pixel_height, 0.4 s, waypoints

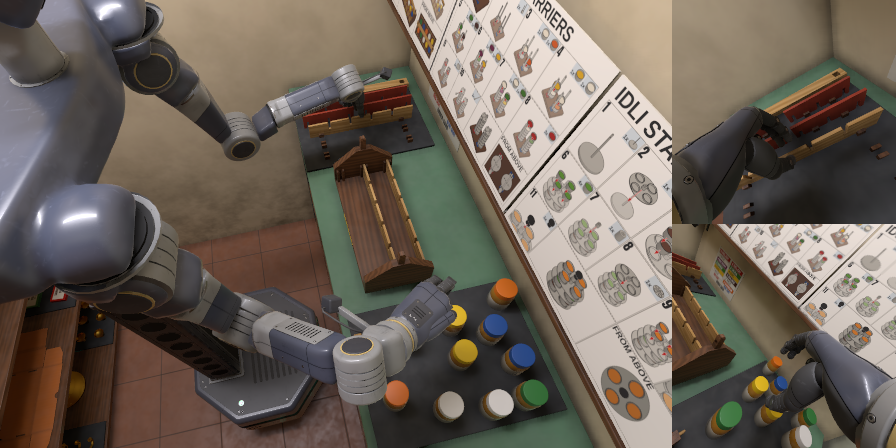R 118 701 253, 27 93 26, 67 -37 64, 71, tips 15 4 125, 23 90 126, 6 90 125, -10 40 66, -21 39 60. L 19 861 937, 20 98 4, 21 0 -98, 20, tips 15 -29 124, 23 -64 125, 6 -64 125, -10 -40 66, -22 -39 60. Base. Camera 944, -5 85 52, 100 6 0

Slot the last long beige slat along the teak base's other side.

R425305242500500500501t500499500i500500500m500500500r499500500l500500500 L359115059501499500495t500497500i500501500m500503500r500500500l500500499 B500500500
